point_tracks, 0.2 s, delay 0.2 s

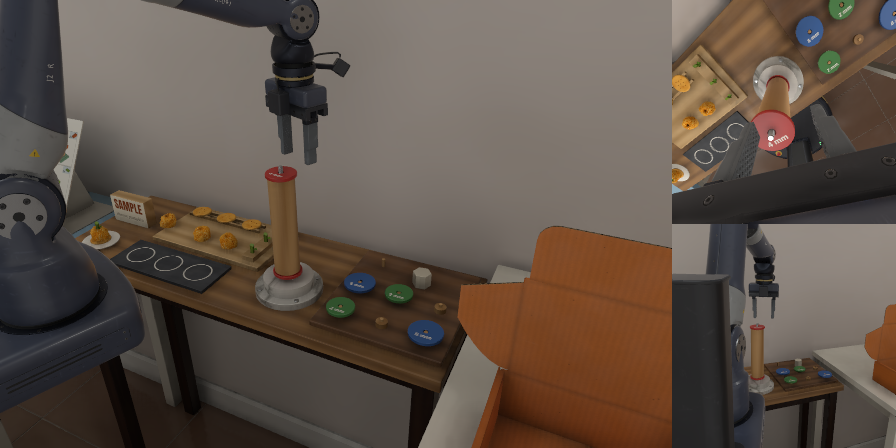R -66 -126 943, 2 87 49, 66 36 -66, 56. Camera 648, -2 -87 -49
0: (293.8, 81.9, 0.884)
1: (284.2, 144.9, 0.968)
2: (311.3, 156.7, 0.918)

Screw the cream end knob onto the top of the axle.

0: (349.8, 109.2, 0.906)
1: (335.8, 168.5, 0.990)
2: (364.9, 181.2, 0.940)
